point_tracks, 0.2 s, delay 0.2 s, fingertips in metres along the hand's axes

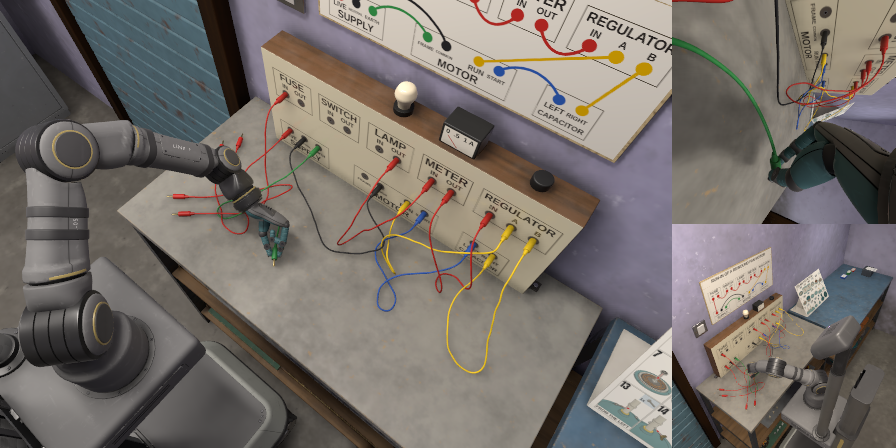R -134 60 1002, -3 96 29, 100 4 -2, 1, tips 12 30 105, 14 50 107, 6 37 53. Base. Camera 1739, 0 -51 -86
0: (273.2, 197.1, 0.967)
1: (268.8, 250.4, 1.002)
2: (278.2, 250.8, 1.002)
3 thumb: (0.012, 0.030, 0.105)
4 index: (0.014, 0.050, 0.107)
5 middle: (0.006, 0.037, 0.053)
base: (0.000, 0.000, 0.000)

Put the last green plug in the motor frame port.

0: (268.7, 180.1, 0.947)
1: (283.6, 234.7, 0.977)
2: (292.1, 231.1, 0.983)
3 thumb: (0.014, 0.041, 0.102)
4 index: (0.015, 0.037, 0.103)
5 middle: (0.006, 0.037, 0.054)
